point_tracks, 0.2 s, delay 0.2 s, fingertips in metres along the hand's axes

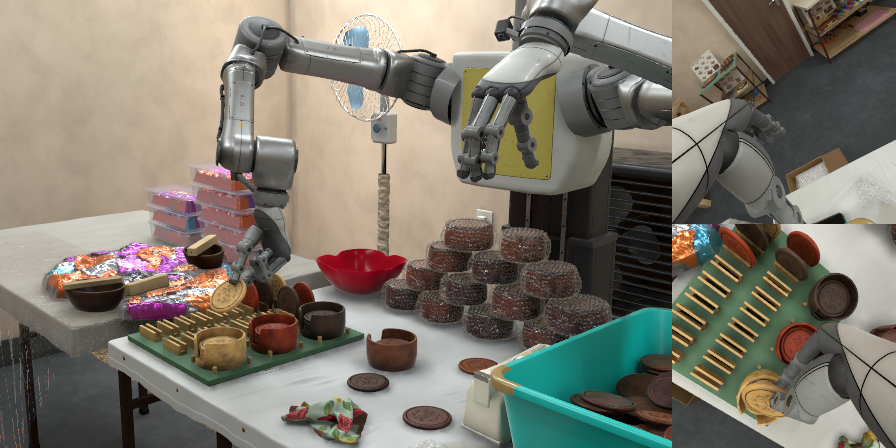R -175 104 1472, -55 78 -31, 52 61 60, 0, tips 17 41 134, 19 59 135, 7 48 68, -12 46 60. L 200 -75 991, 0 98 21, 70 -15 70, 104, tips 9 10 133, 25 -112 135, 6 -113 135, -11 -113 131. Base. Camera 560, 0 -98 -21
0: (276.3, 228.7, 1.509)
1: (235.4, 277.1, 1.466)
2: (242.0, 283.3, 1.478)
3 thumb: (0.017, 0.041, 0.134)
4 index: (0.019, 0.059, 0.135)
5 middle: (0.007, 0.048, 0.068)
6 ring: (-0.012, 0.046, 0.060)
10: (502.3, 61.8, 0.966)
11: (525.5, 156.9, 1.034)
12: (468.8, 167.0, 0.948)
13 thumb: (0.009, 0.010, 0.133)
14 index: (0.025, -0.112, 0.135)
15 middle: (0.006, -0.113, 0.135)
16 ring: (-0.011, -0.113, 0.131)
base: (0.000, 0.000, 0.000)

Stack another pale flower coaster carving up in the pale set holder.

0: (273.9, 247.8, 1.499)
1: (229.8, 293.4, 1.450)
2: (235.9, 300.3, 1.461)
3 thumb: (0.018, 0.056, 0.129)
4 index: (0.020, 0.044, 0.130)
5 middle: (0.007, 0.048, 0.067)
10: (502.6, 61.9, 0.965)
11: (525.7, 157.0, 1.034)
12: (468.9, 167.2, 0.948)
